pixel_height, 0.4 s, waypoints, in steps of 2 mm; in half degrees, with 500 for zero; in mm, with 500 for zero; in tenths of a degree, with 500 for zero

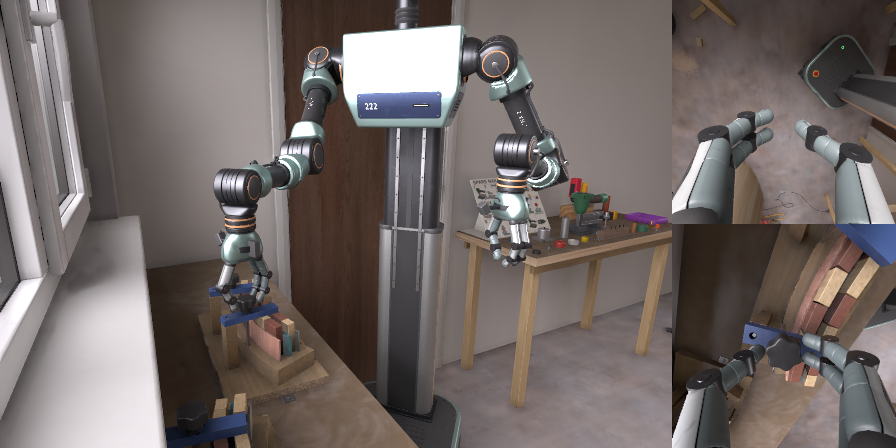R -189 362 796, 0 100 0, 61 0 79, 41, tips 0 -30 146, 12 28 147, -12 29 147. L 374 303 885, 0 100 1, -33 -1 94, 23, tips 0 21 145, 12 -19 146, -12 -19 146. Base. Camera 1320, 0 25 97, 100 1 0

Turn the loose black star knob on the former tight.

R244298479500500500475t500506499i500494499m500495499 L503256509500500500501t500501500i500500500m500500500
